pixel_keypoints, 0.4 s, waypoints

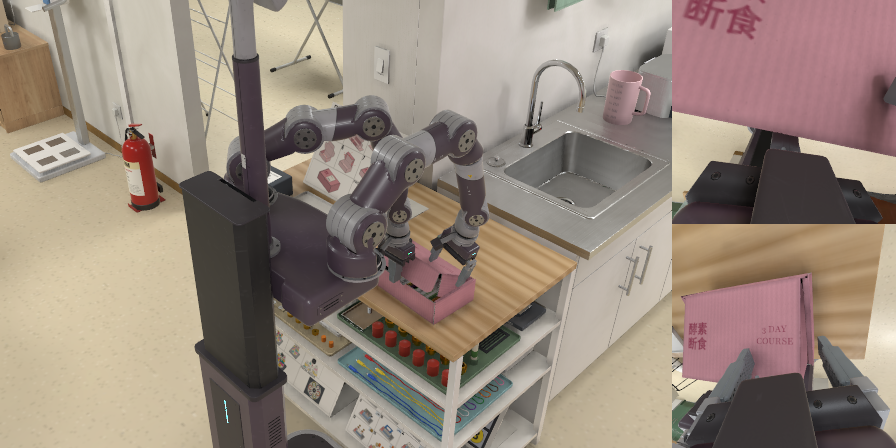R 300 121 2037, -21 69 69, 64 63 -44, 92. L 162 145 2082, 0 82 57, 68 42 -60, 0. Base. Camera 1393, -1 -82 -57

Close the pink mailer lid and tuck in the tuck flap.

R623521501595548499622586501 L564519505565574505560569505 B500500500
